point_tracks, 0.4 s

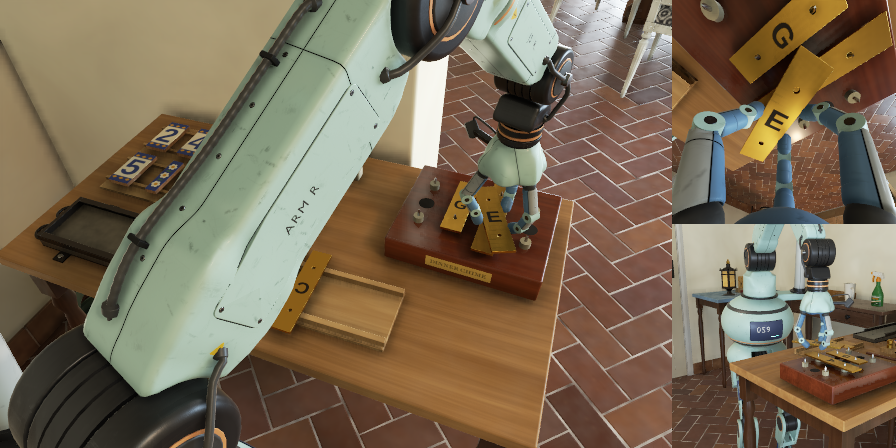R 261 -13 838, 5 72 69, 100 -4 -3, 42, tips 0 -33 147, 24 14 146, -23 14 146. Base. Camera 693, -5 -72 -69
0: (513.0, 153.2, 0.755)
1: (479.4, 215.4, 0.839)
2: (518.9, 214.0, 0.837)
3: (0.000, -0.033, 0.147)
4: (0.024, 0.014, 0.146)
5: (-0.023, 0.014, 0.146)
base: (0.000, 0.000, 0.000)

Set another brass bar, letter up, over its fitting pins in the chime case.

0: (547.9, 146.4, 0.767)
1: (516.0, 204.4, 0.857)
2: (546.3, 210.8, 0.842)
3: (0.000, -0.023, 0.144)
4: (0.021, 0.007, 0.144)
5: (-0.021, 0.006, 0.144)
